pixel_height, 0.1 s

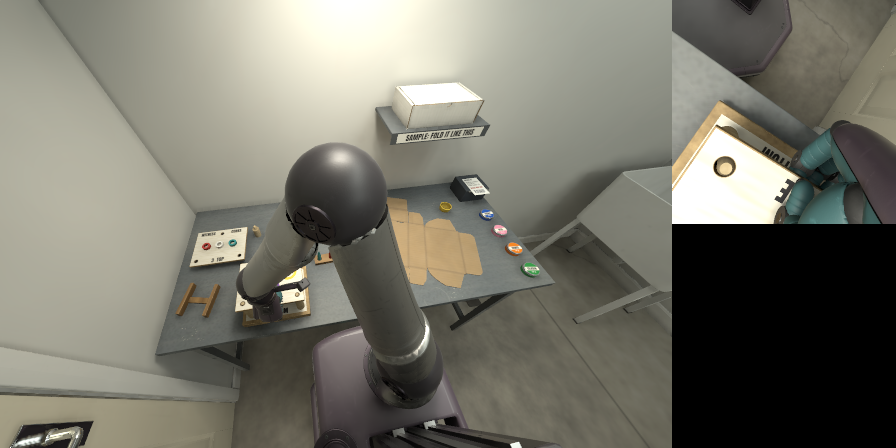R -178 685 263, -12 74 66, 6 67 -74, 0, tips 21 44 80, 20 39 113, 5 42 111, -12 48 117, -30 64 109. Base. Camera 787, 0 78 63, 100 0 0

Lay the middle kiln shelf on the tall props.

R278297098501500500500t500500501i500492493m501493492r500500500l499500500 B500500500
